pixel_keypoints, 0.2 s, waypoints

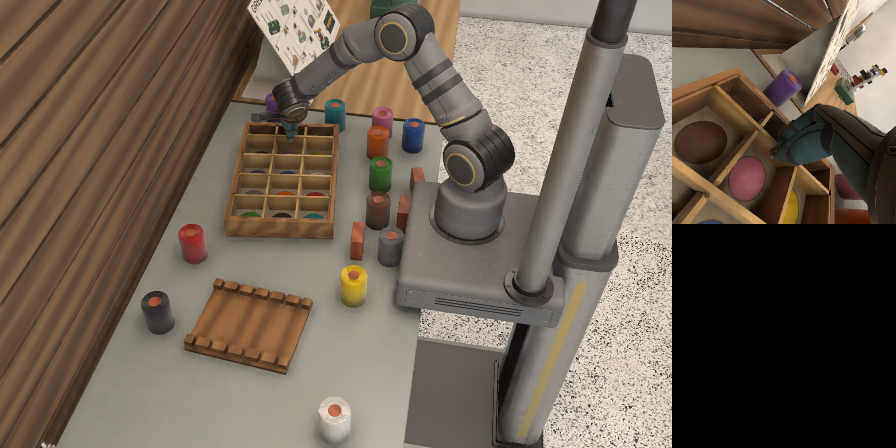R -109 -210 1652, -2 70 72, 4 -72 70, 1, tips 13 32 105, 17 45 106, 4 46 105. Base. Camera 1878, 0 -70 -71

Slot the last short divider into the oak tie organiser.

R453307500454371502454366499t500501500i500499499m499500500 B500500500
